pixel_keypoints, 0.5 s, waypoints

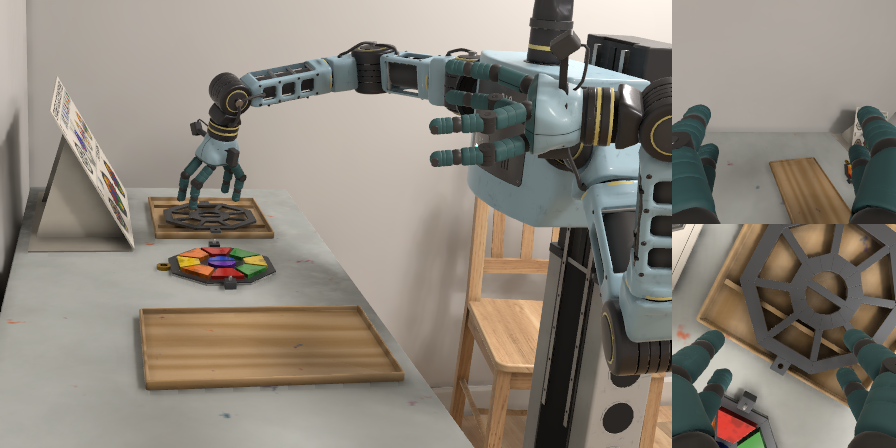R -255 -58 1909, -24 86 45, 70 -17 70, 94, tips 19 -55 131, 19 55 131, -19 55 131, -19 -54 131. L 120 -118 992, -97 -6 21, 21 -57 79, 112, tips 19 66 131, 19 -66 131, -19 -66 131, -19 66 131. Base. Camera 585, 7 -96 -28

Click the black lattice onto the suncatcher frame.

R379376535345452549400448531t500500500i500500500m500500500r500500500 L730337500
